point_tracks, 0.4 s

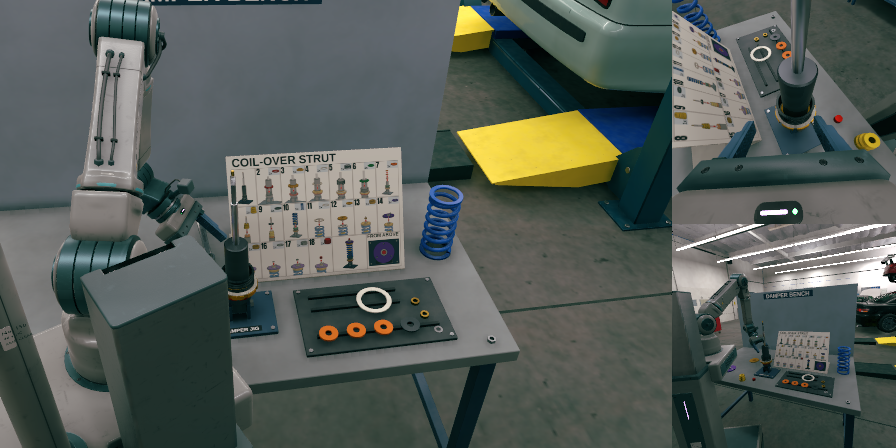R -259 54 1342, 67 65 37, -16 61 -78, 84. Base. Camera 1053, 6 -79 -62
0: (169.5, 211.4, 1.298)
1: (220.1, 233.3, 1.383)
2: (204.8, 264.6, 1.302)
base: (0.000, 0.000, 0.000)

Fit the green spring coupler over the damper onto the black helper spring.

0: (164.9, 203.5, 1.379)
1: (212.7, 218.8, 1.477)
2: (203.2, 251.6, 1.384)
